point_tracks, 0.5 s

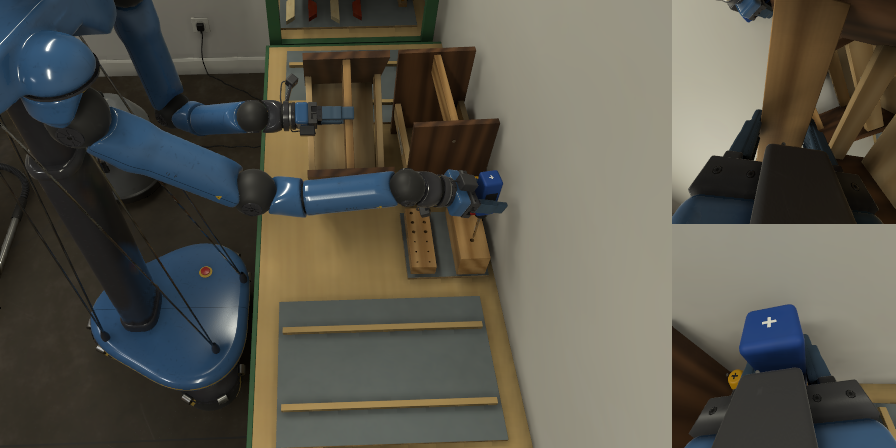R 352 -58 1338, 92 8 38, 18 79 -59, 46. L 29 -255 1419, 100 -2 3, -3 -2 100, 58. Base. Camera 1278, 0 -59 -80
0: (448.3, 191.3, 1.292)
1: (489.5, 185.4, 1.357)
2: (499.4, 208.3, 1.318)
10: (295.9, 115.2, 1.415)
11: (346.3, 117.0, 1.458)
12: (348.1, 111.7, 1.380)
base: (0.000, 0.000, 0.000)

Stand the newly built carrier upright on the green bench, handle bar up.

0: (448.0, 191.5, 1.292)
1: (489.8, 187.2, 1.355)
2: (498.3, 206.7, 1.322)
10: (295.5, 98.4, 1.438)
11: (345.4, 104.9, 1.473)
12: (346.5, 90.2, 1.409)
